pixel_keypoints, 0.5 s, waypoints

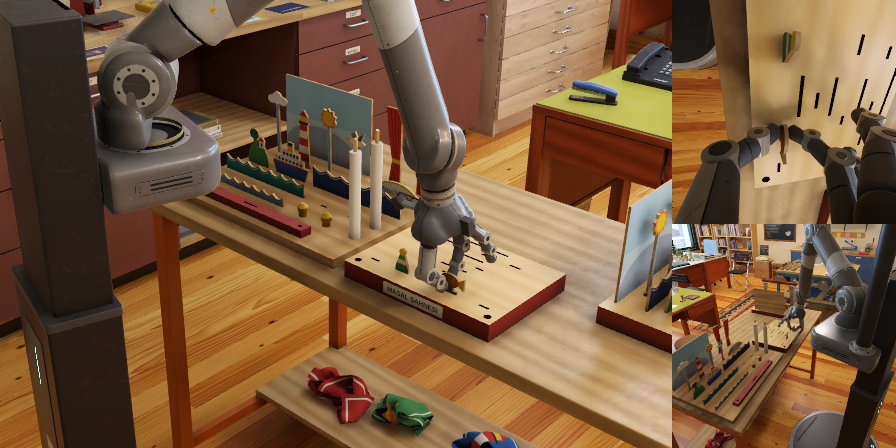R 200 95 1738, 14 80 58, 67 -51 54, 8, tips 0 -17 175, 30 96 175, 0 14 177, -30 96 175. Base. Camera 917, 0 -90 -44

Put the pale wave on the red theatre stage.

R601474494601562494612547496t500498501i500528482m500503501r500528483 B500500500
